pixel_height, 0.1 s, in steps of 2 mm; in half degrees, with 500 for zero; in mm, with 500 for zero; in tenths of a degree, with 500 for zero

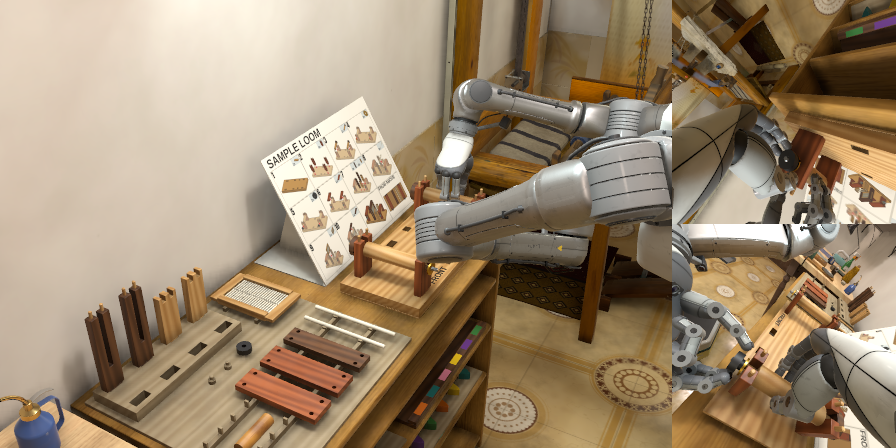R 259 829 1517, 5 100 7, -52 9 -85, 26, tips 15 26 134, 26 68 135, 7 68 135, -11 47 60. L 330 835 1478, -86 2 51, -43 -55 -71, 33, tips 15 -26 134, 25 -75 135, 6 -76 135, -11 -46 63. Base. Camera 1678, -1 51 86, 100 2 0

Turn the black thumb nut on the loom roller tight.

R456198424500500500485t495521494i498489496m499491496r500500500 L489208420545501474501t500500500i500499500m501500501r500501506 B500500500
